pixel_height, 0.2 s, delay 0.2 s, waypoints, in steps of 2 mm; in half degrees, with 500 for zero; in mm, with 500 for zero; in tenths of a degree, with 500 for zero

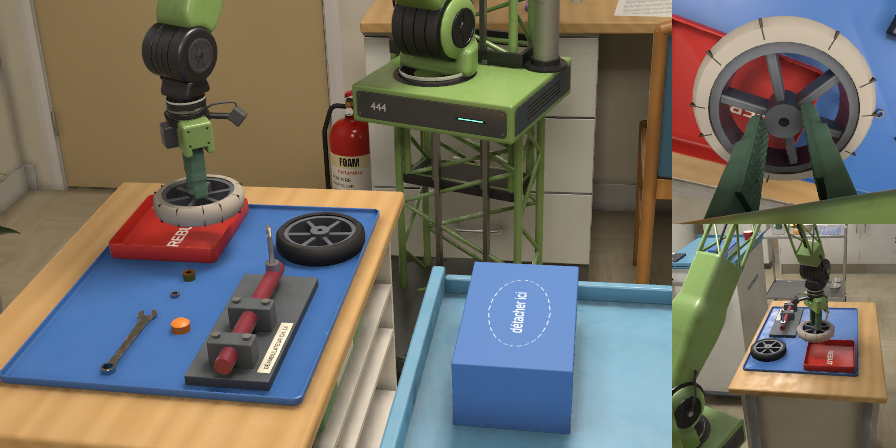R -274 749 1675, 0 100 0, 37 0 -93, 30. Base. Camera 1600, -3 44 90, 100 6 0

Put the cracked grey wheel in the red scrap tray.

R177195410500500500470 B500501500
